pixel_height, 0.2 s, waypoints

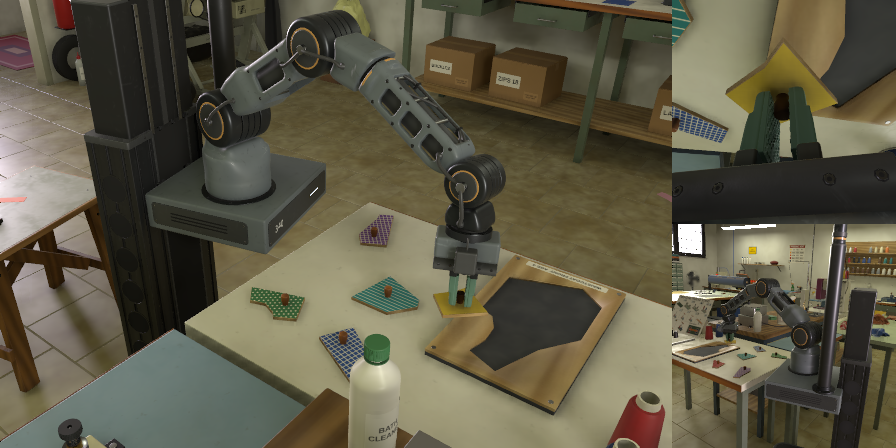R 203 596 819, -3 99 -13, 98 0 -21, 13. Base. Camera 677, 0 50 87, 100 -1 0

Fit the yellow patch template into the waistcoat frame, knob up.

R485309078500470499487 B500500500
